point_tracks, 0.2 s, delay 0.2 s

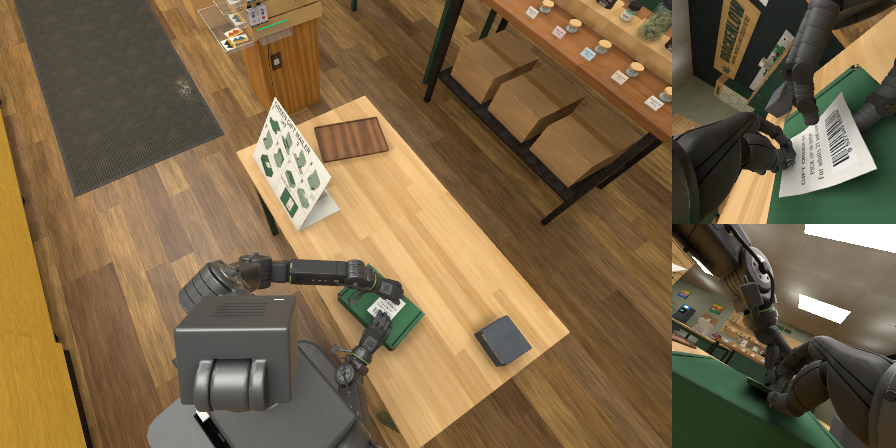R 133 296 1095, 35 -44 83, 44 -70 -56, 25, tips 13 20 104, 17 58 105, 3 57 105, -11 58 102, -23 60 92. L 191 249 1143, 30 38 88, -90 -21 39, 0, tips 12 -50 100, 20 -41 101, 3 -37 102, -11 -42 102, -23 -44 92. Base. Camera 1219, 1 -44 -90
0: (366.3, 343.1, 0.996)
1: (373.2, 319.6, 1.108)
2: (380.4, 311.9, 1.083)
3: (0.013, 0.020, 0.104)
4: (0.017, 0.058, 0.105)
5: (0.003, 0.057, 0.105)
6: (-0.011, 0.058, 0.102)
7: (-0.023, 0.060, 0.092)
10: (386.6, 290.4, 1.038)
11: (389.6, 297.0, 1.147)
12: (395.4, 298.8, 1.139)
13: (0.012, -0.050, 0.100)
14: (0.020, -0.041, 0.101)
15: (0.003, -0.037, 0.102)
16: (-0.011, -0.042, 0.102)
17: (-0.023, -0.044, 0.092)
base: (0.000, 0.000, 0.000)

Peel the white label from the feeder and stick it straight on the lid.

0: (359.1, 358.1, 0.966)
1: (367.0, 332.4, 1.077)
2: (374.2, 324.8, 1.052)
3: (0.013, 0.021, 0.104)
10: (384.7, 292.3, 1.035)
11: (387.8, 298.8, 1.144)
12: (393.8, 300.6, 1.136)
13: (0.009, -0.039, 0.104)
14: (0.022, -0.044, 0.103)
15: (0.003, -0.042, 0.105)
